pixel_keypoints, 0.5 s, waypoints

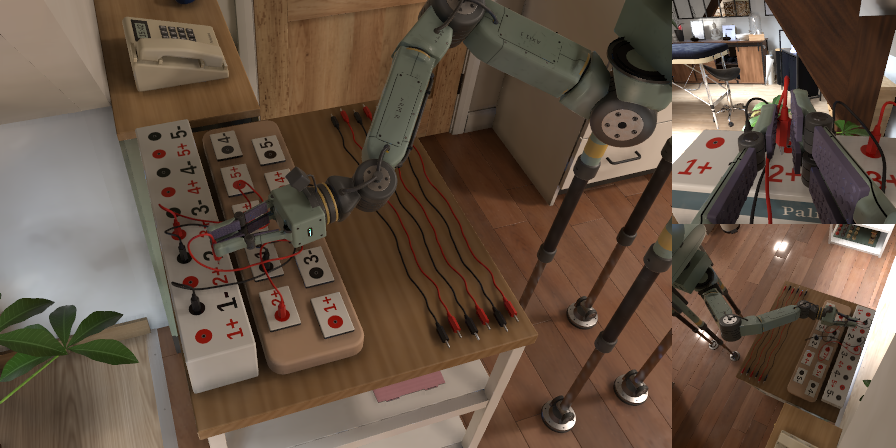R -165 26 974, -90 35 -27, -44 -66 61, 11. Base. Camera 920, 4 -66 -75

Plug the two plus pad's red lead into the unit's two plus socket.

R439516493362557506360542500 B500500500
